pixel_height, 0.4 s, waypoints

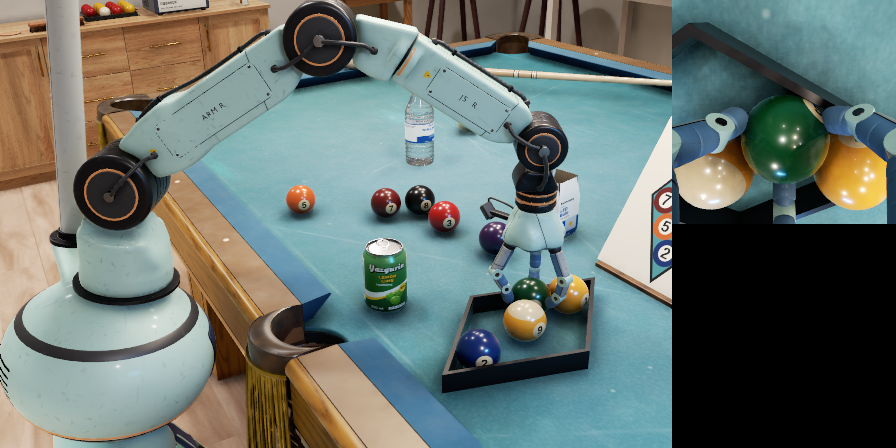R 276 616 1024, 1 100 0, 98 -1 18, 57, tips 0 -36 146, 32 19 146, -31 18 146. Base. Camera 664, -2 42 91, 100 6 0

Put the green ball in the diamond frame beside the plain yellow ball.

R530287053500500499502t500498500i502501500m498501500 B500500500
